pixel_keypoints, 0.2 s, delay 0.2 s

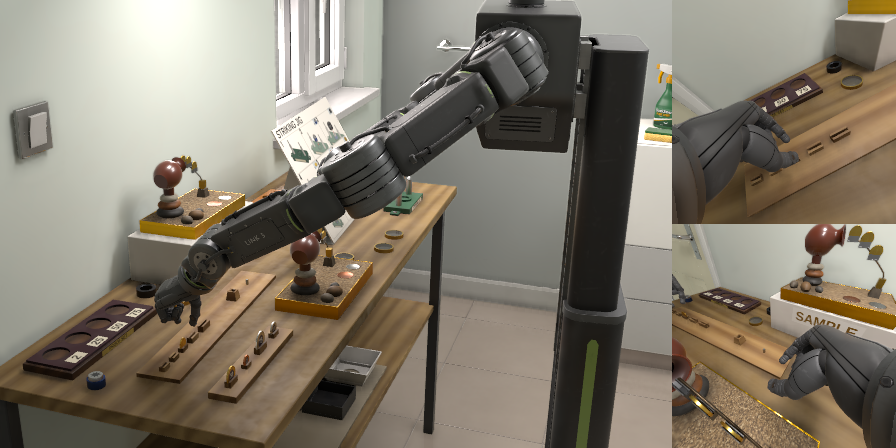R -96 33 1792, -9 95 -29, -99 -5 14, 14, tips 13 20 104, 13 58 105, 5 36 62, -8 34 55, -18 33 50. L -263 166 1479, 9 79 60, 96 10 -26, 7, tips 12 -25 105, 13 -53 105, 6 -37 62, -9 -34 55, -18 -33 50. Base. Camera 721, 0 -94 -34

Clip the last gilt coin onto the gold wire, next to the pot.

R460443500461523500448521500t500500499i500500500m500500500r500500500l500500499 L332593503351671503340668502t500499499i500500500m500500500r500500500l501500499 B500500500
